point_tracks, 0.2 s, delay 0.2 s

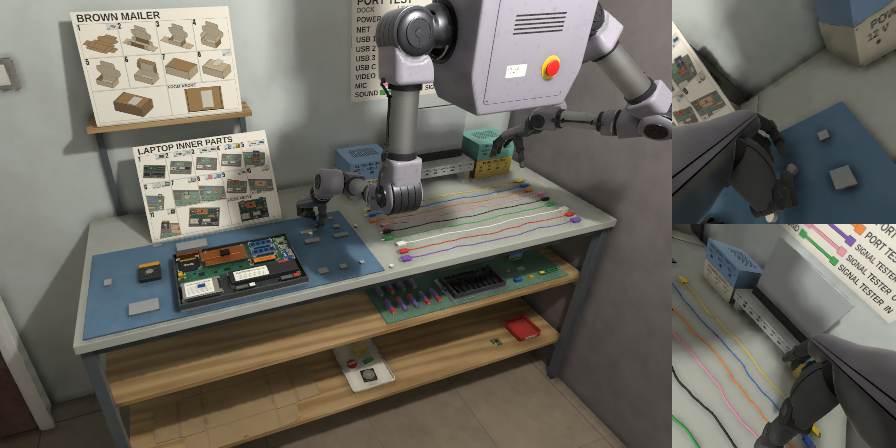R 588 -223 1618, 0 86 52, -59 -42 69, 96, tips 15 -12 123, 26 105 124, 5 106 125, -16 106 122, -40 102 103. L -68 -3 1545, 0 86 52, 56 43 -71, 10, tips 16 -28 109, 22 -64 110, 5 -44 74, -11 -40 66, -27 -38 60. Base. Camera 814, 0 -86 -52
0: (513.4, 124.2, 1.556)
1: (521.0, 163.5, 1.578)
2: (492.5, 152.6, 1.658)
3: (0.015, -0.012, 0.123)
4: (0.026, 0.105, 0.124)
5: (0.005, 0.106, 0.125)
6: (-0.016, 0.106, 0.122)
7: (-0.040, 0.102, 0.103)
10: (313.4, 189.3, 1.484)
11: (316.8, 224.0, 1.535)
12: (311.9, 220.1, 1.556)
13: (0.016, -0.028, 0.109)
14: (0.022, -0.064, 0.110)
15: (0.005, -0.044, 0.074)
16: (-0.011, -0.040, 0.066)
17: (-0.027, -0.038, 0.060)
base: (0.000, 0.000, 0.000)

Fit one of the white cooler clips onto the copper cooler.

0: (513.3, 124.2, 1.556)
1: (520.9, 163.5, 1.578)
2: (492.5, 152.6, 1.658)
10: (313.6, 192.2, 1.488)
11: (317.0, 226.7, 1.540)
12: (312.1, 222.7, 1.561)
13: (0.015, -0.029, 0.108)
16: (-0.011, -0.039, 0.066)
17: (-0.027, -0.038, 0.059)
